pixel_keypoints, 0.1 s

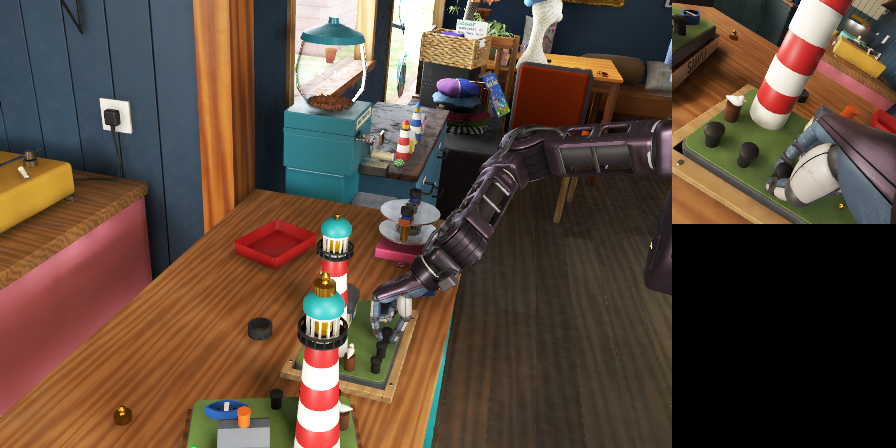R 84 188 1026, -13 97 21, -96 -17 23, 3, tips 13 27 104, 13 48 105, 6 37 55, -8 35 49, -18 34 44. Base. Camera 652, 5 -90 -44

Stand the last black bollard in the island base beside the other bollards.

R559563500556667499540662501t500498500i500502500m500500500r500499499l501499500 B500500500
